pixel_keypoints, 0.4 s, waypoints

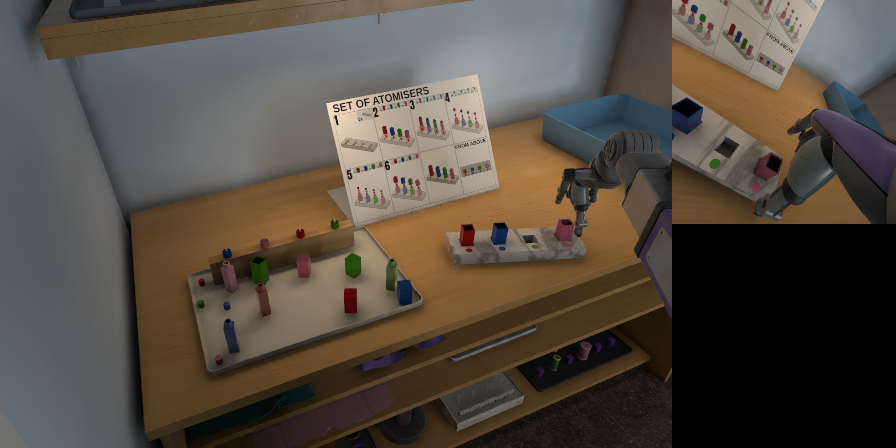R 492 -21 999, 3 82 57, 3 -57 82, 65, tips 15 -9 122, 16 103 119, 6 38 92, -9 32 78, -18 32 70. Base. Camera 1466, -5 -82 -57

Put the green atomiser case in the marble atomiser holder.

R742401492734493495721463490t500506500i499494502m500498495r500500499l500500501 B500500500
